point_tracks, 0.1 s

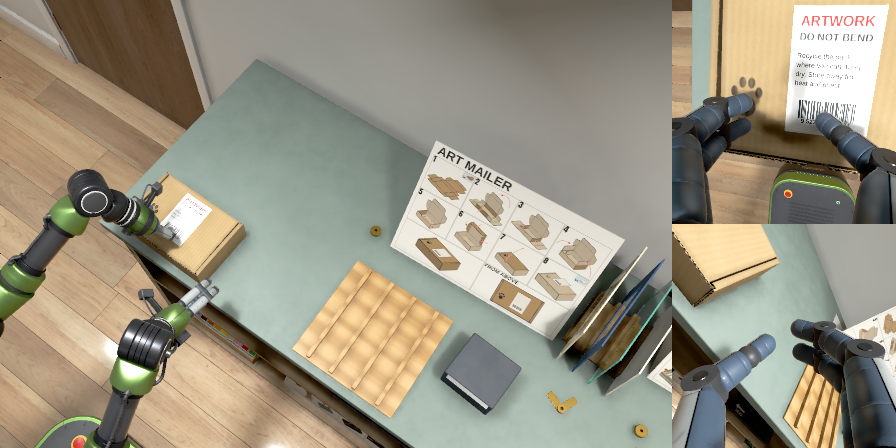R -270 140 1343, 46 -47 75, 58 -48 -66, 13, tips 0 -16 145, 12 14 147, -12 14 146. L -408 -7 1477, 7 5 100, 80 60 -8, 55, tips 0 36 145, 12 -35 147, -12 -36 147. Base. Camera 2207, 0 -44 -90
0: (166.7, 324.1, 1.253)
1: (201.2, 293.5, 1.354)
2: (208.4, 286.9, 1.332)
3: (0.000, -0.016, 0.145)
4: (0.012, 0.014, 0.147)
5: (-0.012, 0.014, 0.146)
10: (136.8, 216.9, 1.357)
11: (168.9, 229.7, 1.474)
12: (143.7, 210.1, 1.480)
13: (0.000, 0.036, 0.145)
14: (0.012, -0.035, 0.147)
15: (-0.012, -0.036, 0.147)
base: (0.000, 0.000, 0.000)

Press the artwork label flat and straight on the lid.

0: (166.8, 323.9, 1.253)
1: (201.2, 293.4, 1.355)
2: (208.5, 286.7, 1.332)
3: (0.000, -0.017, 0.145)
10: (135.2, 222.0, 1.361)
11: (167.0, 235.4, 1.478)
12: (140.3, 214.3, 1.483)
13: (0.000, 0.041, 0.146)
